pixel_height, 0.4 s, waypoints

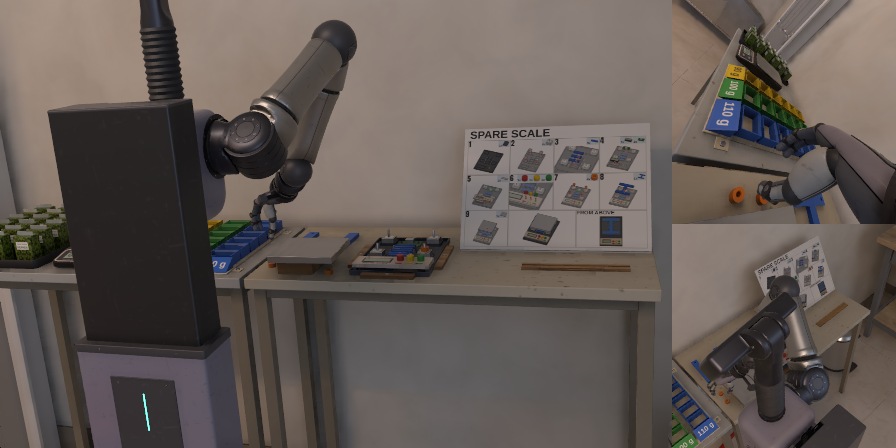R -205 460 1765, -15 98 15, -59 -20 78, 42, tips 13 12 105, 20 66 105, 5 67 105, -8 34 55. Base. Camera 550, -2 25 97, 100 8 0

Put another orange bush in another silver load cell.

R268244053486534491490t500502500i500498500m500497500r500500501 B500500500
